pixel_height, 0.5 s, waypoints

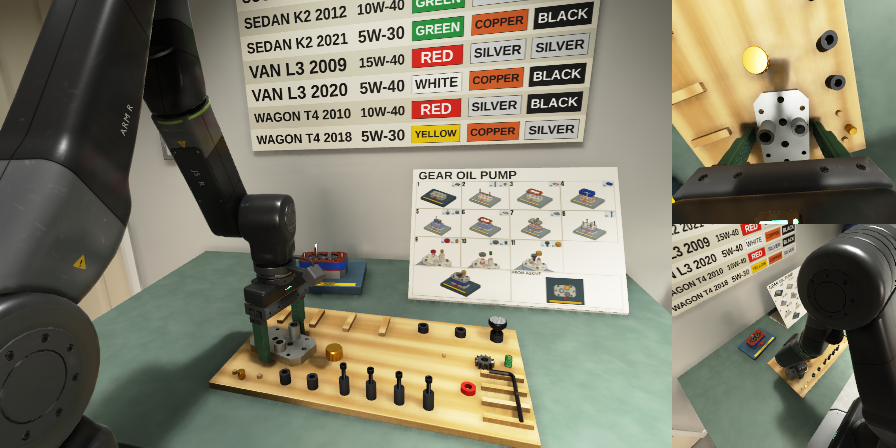R -114 382 596, 0 100 0, -54 0 -84, 82. Base. Camera 410, -1 28 96, 100 5 0

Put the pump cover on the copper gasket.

R282339027500500500476 B500500500
